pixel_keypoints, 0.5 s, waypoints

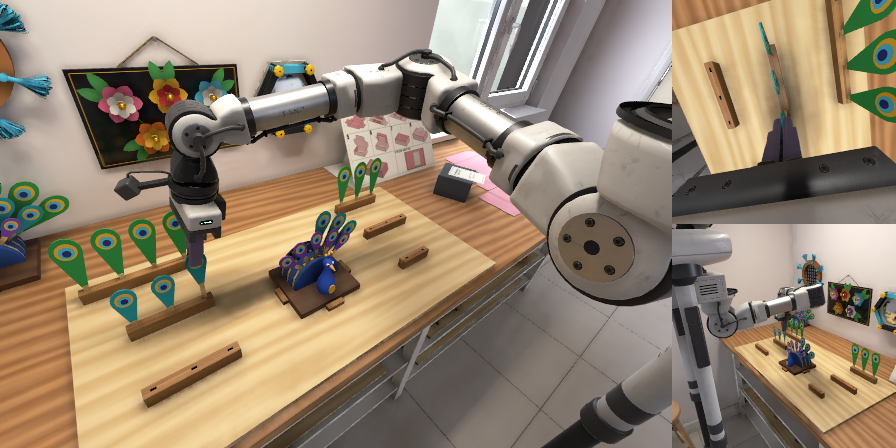R -244 57 537, -22 84 50, -59 -52 62, 1. Base. Camera 527, 8 -80 -59

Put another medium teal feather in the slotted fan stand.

R345438421374531472371523466 B500500500
